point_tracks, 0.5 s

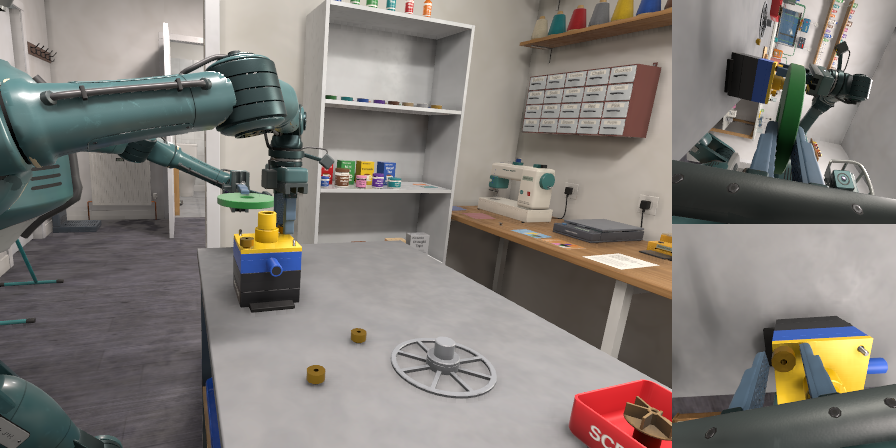R -106 3 836, -6 98 21, 50 21 -84, 36. L -233 -69 1048, 34 23 -91, 7 -97 -21, 16. Base. Camera 323, 6 -97 -22
0: (285.0, 165.2, 0.810)
1: (277.6, 221.8, 0.859)
2: (288.4, 227.8, 0.812)
10: (237.4, 188.9, 1.158)
11: (243.6, 189.0, 1.044)
12: (243.3, 202.9, 1.052)
base: (0.000, 0.000, 0.000)

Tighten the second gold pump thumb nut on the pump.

0: (284.7, 164.9, 0.810)
1: (268.7, 224.0, 0.833)
2: (296.4, 225.0, 0.839)
10: (237.4, 189.0, 1.158)
11: (243.6, 189.4, 1.045)
12: (243.3, 202.5, 1.052)
